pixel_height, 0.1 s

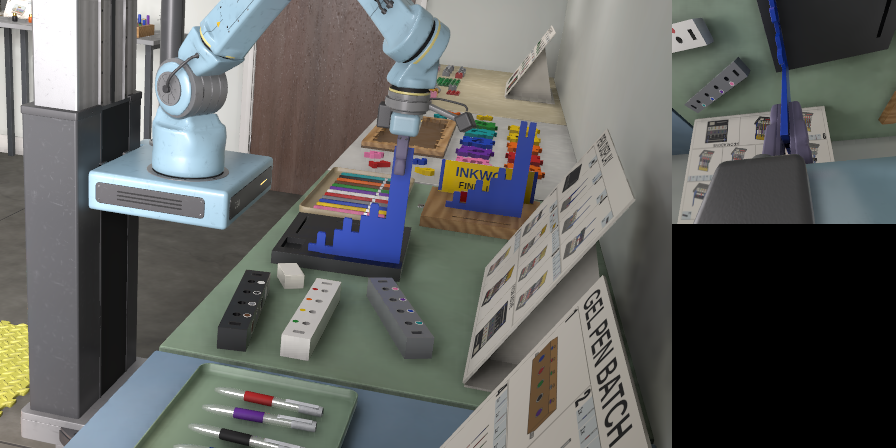R 129 311 1250, -1 100 0, 16 0 99, 5. Base. Camera 494, 3 31 95, 100 -9 0

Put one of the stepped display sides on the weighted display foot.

R399166181500500500515 B500500500
